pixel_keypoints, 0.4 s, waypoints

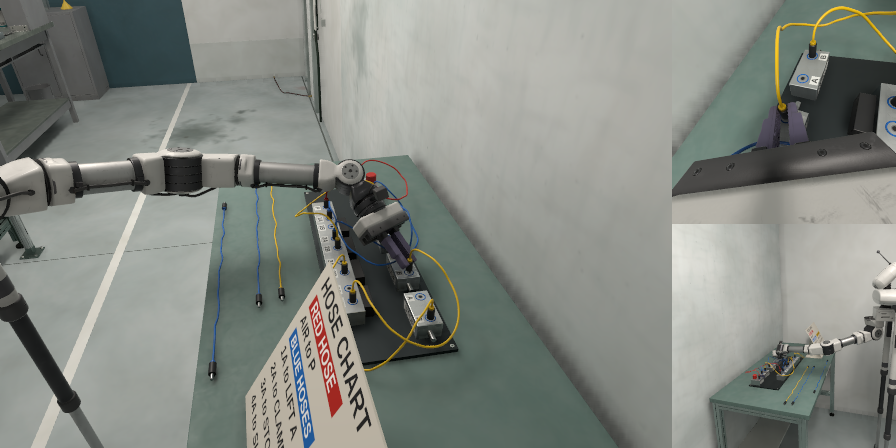R 149 77 931, 54 81 -25, -78 35 -52, 13. Base. Camera 648, -2 -84 -55

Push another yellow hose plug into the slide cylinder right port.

R538495509571559507566565514 B500500500
